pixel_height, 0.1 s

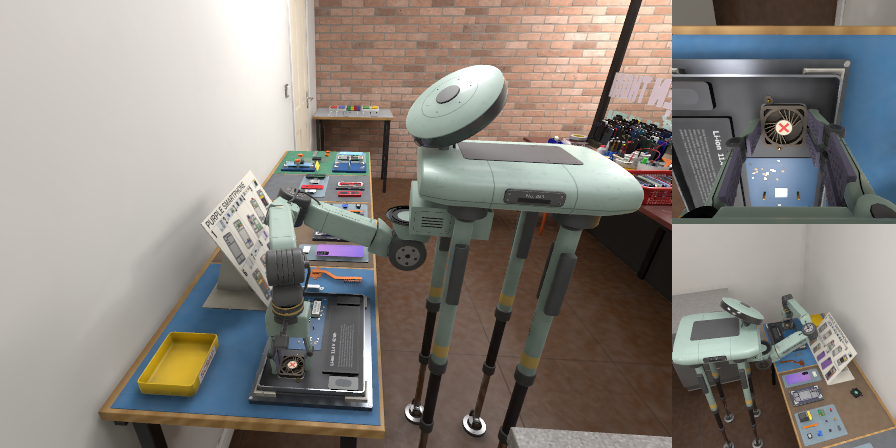R -96 622 572, 0 100 0, -100 0 7, 55. Base. Camera 651, 0 45 89, 100 0 0

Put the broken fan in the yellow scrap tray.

R291360031500500500490
